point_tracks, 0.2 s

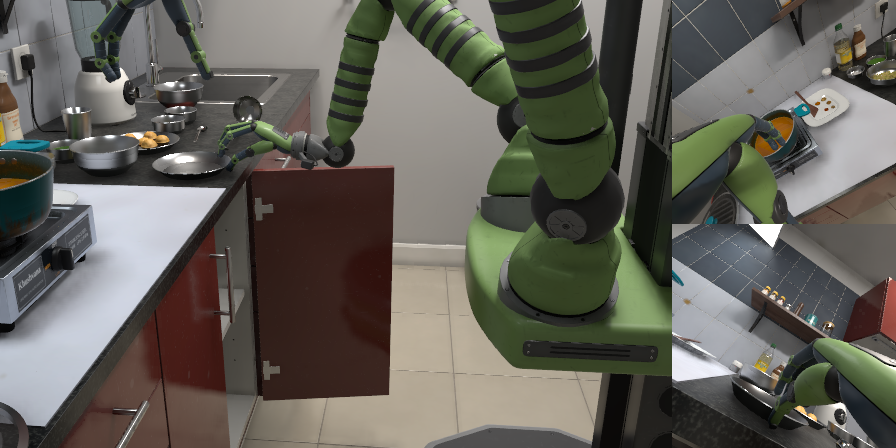R -245 -148 1663, -86 44 27, -51 -82 -28, 22, tips 15 22 147, 23 59 144, 6 60 144. L -253 -218 1048, 1 93 37, 99 3 -10, 118, tips 15 27 141, 23 -110 144, 6 -110 144. Camera 1363, -1 -93 -37
0: (271.2, 133.0, 1.631)
1: (232.3, 165.9, 1.668)
2: (222.1, 150.2, 1.657)
3: (0.015, 0.022, 0.147)
4: (0.023, 0.059, 0.144)
5: (0.006, 0.060, 0.144)
10: (150.1, -17.2, 1.004)
11: (205.7, 71.3, 1.041)
12: (112.3, 70.4, 1.055)
13: (0.015, 0.027, 0.141)
14: (0.023, -0.110, 0.144)
15: (0.006, -0.110, 0.144)

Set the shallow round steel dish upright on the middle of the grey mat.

0: (271.3, 134.4, 1.631)
1: (231.3, 165.5, 1.668)
2: (223.4, 153.4, 1.659)
3: (0.015, 0.027, 0.147)
4: (0.023, 0.054, 0.144)
5: (0.006, 0.055, 0.144)
